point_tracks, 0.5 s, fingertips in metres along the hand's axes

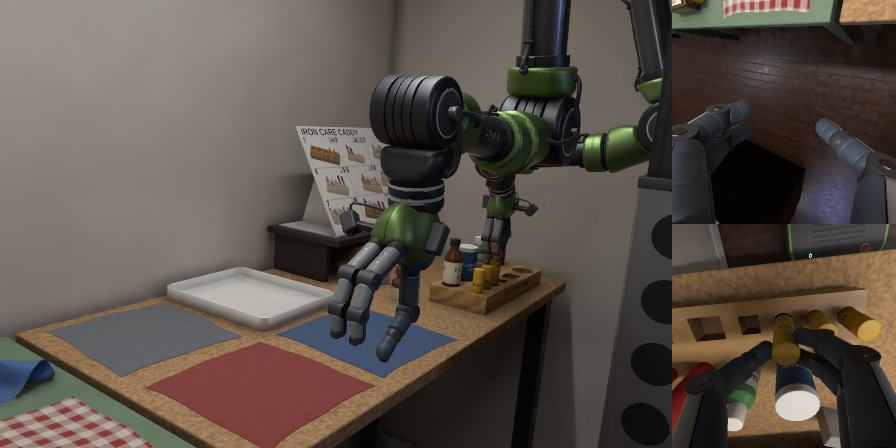R 379 68 1399, -7 98 18, -61 10 -79, 16, tips 0 -17 145, 12 16 146, -12 15 147. L 33 115 603, -38 90 -24, 50 41 76, 60, tips 0 39 145, 12 -38 146, -12 -38 146. Base. Camera 1226, 6 -98 -19
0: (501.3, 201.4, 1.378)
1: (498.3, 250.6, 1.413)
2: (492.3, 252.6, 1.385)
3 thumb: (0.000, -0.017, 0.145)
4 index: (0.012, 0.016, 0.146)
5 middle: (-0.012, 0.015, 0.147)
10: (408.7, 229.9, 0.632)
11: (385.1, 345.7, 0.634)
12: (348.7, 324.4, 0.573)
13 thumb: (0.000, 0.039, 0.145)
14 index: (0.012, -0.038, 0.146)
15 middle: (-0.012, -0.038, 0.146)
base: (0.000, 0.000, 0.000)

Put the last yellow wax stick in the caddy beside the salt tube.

0: (500.8, 207.2, 1.381)
1: (496.6, 256.6, 1.410)
2: (493.1, 257.8, 1.394)
3 thumb: (0.000, -0.008, 0.141)
4 index: (0.012, 0.008, 0.144)
5 middle: (-0.012, 0.006, 0.144)
10: (408.6, 229.9, 0.632)
11: (385.1, 345.7, 0.634)
12: (348.5, 324.3, 0.573)
13 thumb: (0.000, 0.040, 0.145)
